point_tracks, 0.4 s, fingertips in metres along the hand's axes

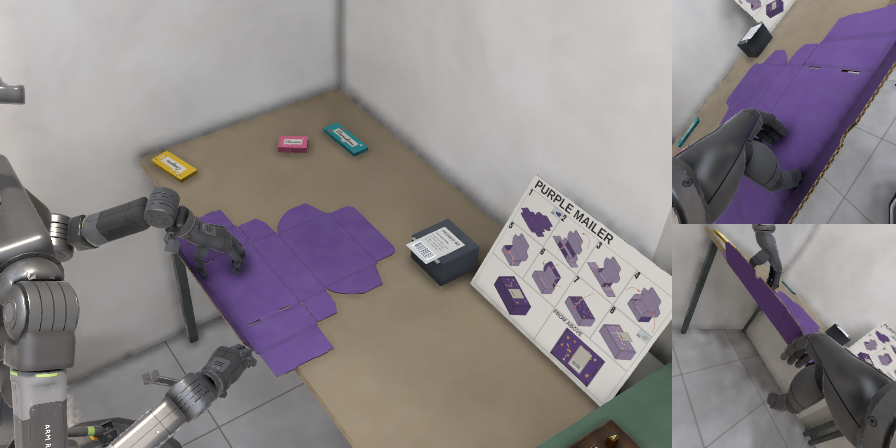R -224 320 1714, 12 48 87, 32 -85 43, 56, tips 15 11 124, 21 83 125, 4 83 125, -12 84 122, -28 85 109. L -274 108 1925, 1 74 67, -99 10 -9, 58, tips 15 -10 124, 21 -83 125, 4 -84 125, -12 -83 122, -27 -86 109. Base. Camera 2166, 0 -74 -67
0: (214.0, 356.2, 1.610)
1: (221.3, 392.7, 1.698)
2: (235.1, 359.0, 1.730)
3 thumb: (0.015, 0.011, 0.124)
4 index: (0.021, 0.083, 0.125)
5 middle: (0.004, 0.083, 0.125)
6 ring: (-0.012, 0.084, 0.122)
7 little: (-0.028, 0.085, 0.109)
10: (212.9, 231.4, 1.845)
11: (202.0, 270.5, 1.922)
12: (235.4, 267.0, 1.929)
13 thumb: (0.015, -0.010, 0.124)
14 index: (0.021, -0.083, 0.125)
15 middle: (0.004, -0.084, 0.125)
16 ring: (-0.012, -0.083, 0.122)
17 little: (-0.027, -0.086, 0.109)
base: (0.000, 0.000, 0.000)

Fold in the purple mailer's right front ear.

0: (229.9, 328.1, 1.639)
1: (234.3, 369.8, 1.718)
2: (246.4, 337.6, 1.758)
4 index: (0.021, 0.082, 0.125)
10: (213.3, 232.7, 1.849)
11: (201.5, 271.7, 1.925)
12: (235.3, 268.4, 1.933)
13 thumb: (0.016, -0.010, 0.125)
15 middle: (0.004, -0.086, 0.126)
16 ring: (-0.012, -0.084, 0.122)
